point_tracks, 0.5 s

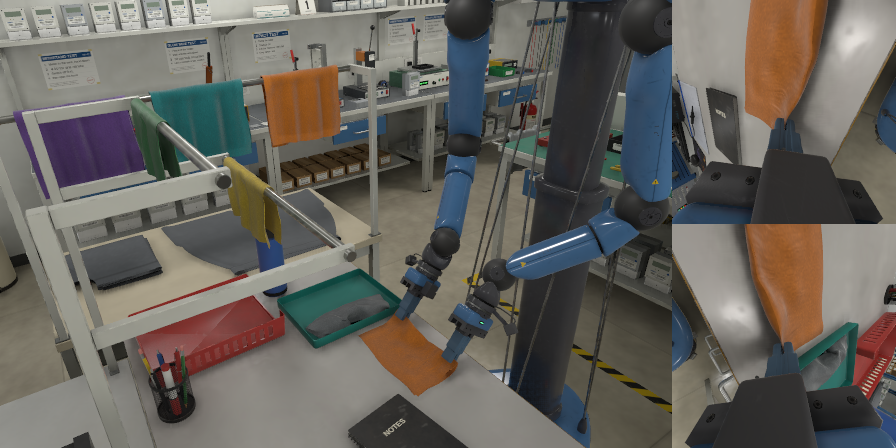R 177 241 1293, -49 87 9, -71 -34 -62, 3. L 269 311 1146, -49 87 8, 71 34 62, 2. Base. Camera 834, -5 -89 -45
0: (424.3, 274.9, 1.282)
1: (404.3, 314.7, 1.300)
2: (399.0, 312.8, 1.286)
10: (475.3, 311.6, 1.136)
11: (451.7, 355.8, 1.153)
12: (446.4, 354.2, 1.139)
base: (0.000, 0.000, 0.000)

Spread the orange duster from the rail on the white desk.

0: (428.4, 277.0, 1.295)
1: (408.2, 316.3, 1.311)
2: (403.6, 314.6, 1.299)
10: (479.6, 314.1, 1.148)
11: (456.0, 357.7, 1.164)
12: (451.3, 356.3, 1.152)
